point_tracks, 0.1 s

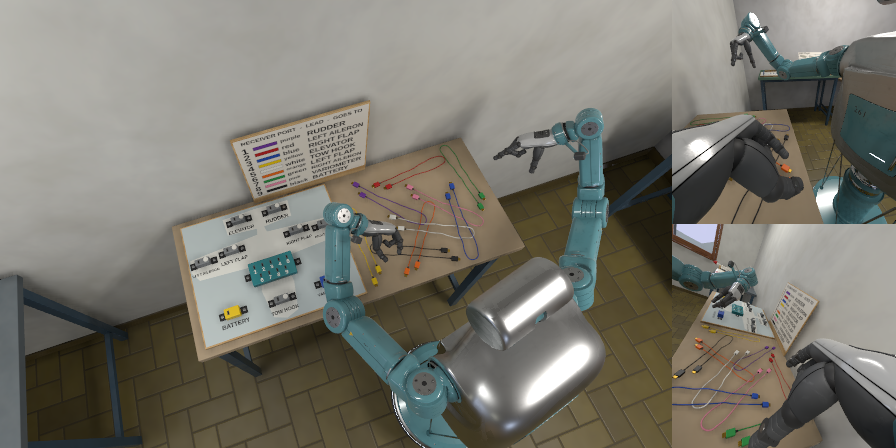R 548 -186 1302, -22 58 78, -94 -34 -1, 72, tips 15 -12 123, 16 105 124, 6 44 74. L 168 91 1273, 34 83 44, -86 47 -21, 19, tips 15 -23 124, 15 -71 125, 6 -44 74. Base. Camera 1356, -2 -43 -90
0: (536.6, 133.1, 1.208)
1: (527.3, 167.5, 1.303)
2: (499.4, 157.2, 1.301)
3: (0.015, -0.012, 0.123)
4: (0.016, 0.105, 0.124)
5: (0.006, 0.044, 0.074)
10: (379.1, 220.0, 1.220)
11: (385.5, 256.3, 1.269)
12: (396.3, 250.0, 1.277)
13: (0.015, -0.023, 0.124)
14: (0.015, -0.071, 0.125)
15: (0.006, -0.044, 0.074)
base: (0.000, 0.000, 0.000)

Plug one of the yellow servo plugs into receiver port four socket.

0: (536.2, 133.1, 1.209)
1: (527.0, 167.5, 1.303)
2: (499.1, 157.3, 1.302)
4: (0.016, 0.106, 0.124)
10: (378.9, 220.1, 1.221)
11: (385.4, 256.3, 1.270)
12: (396.2, 250.1, 1.278)
13: (0.015, -0.023, 0.125)
base: (0.011, 0.052, -0.082)
